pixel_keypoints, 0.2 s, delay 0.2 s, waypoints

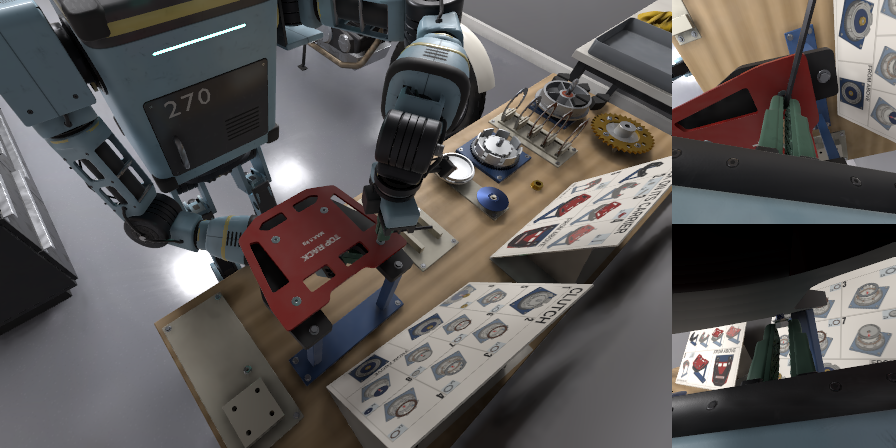R 76 63 700, 86 8 -51, -38 75 -54, 11. L 84 13 624, -4 57 82, 16 81 -56, 4. Base. Camera 771, 5 -57 -82

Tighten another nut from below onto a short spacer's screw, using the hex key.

R487536502538540498535552506 L559443502542514505549505497 B500500500
